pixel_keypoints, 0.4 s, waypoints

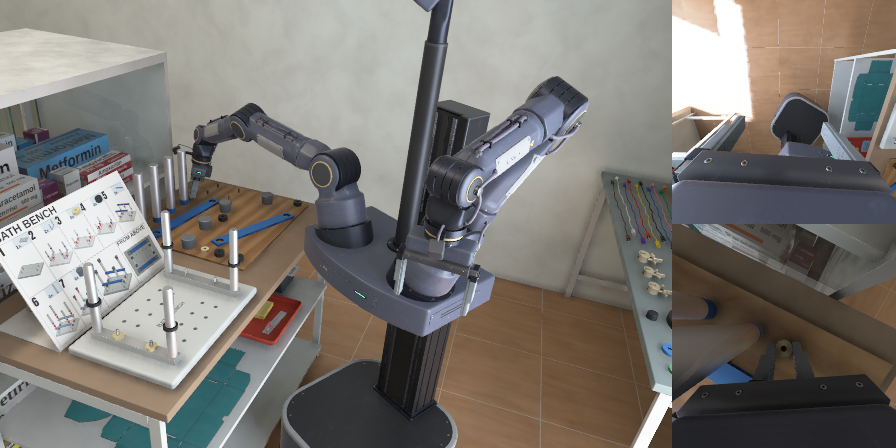R -515 -113 1958, -31 86 41, -18 -48 86, 23. L 168 128 958, -8 88 47, -91 -26 33, 110. Base. Camera 1618, 8 -88 -47

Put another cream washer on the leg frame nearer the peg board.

R375402478367450484368446474 L605519500 B500500500
